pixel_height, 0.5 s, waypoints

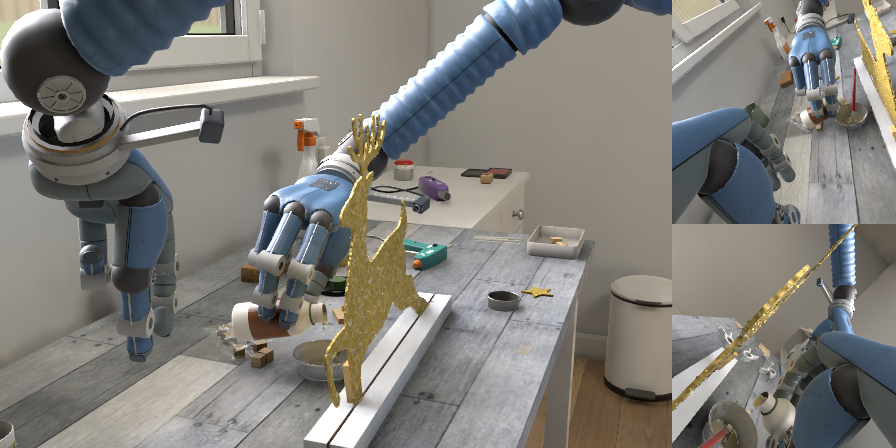R -69 355 941, -35 85 -39, -26 -49 -83, 43, tips 26 39 198, 42 107 199, 11 108 199, -19 69 90. L -208 294 740, 0 100 0, 11 0 -99, 34, tips 26 -44 198, 42 -105 200, 11 -105 199, -18 -65 106. Camera 441, 0 24 97, 100 1 0

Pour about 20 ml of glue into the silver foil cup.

R287309087502498504485t504545486i497478494m499481494r500500500 L143325147500500500501t500500500m500500500r500500500
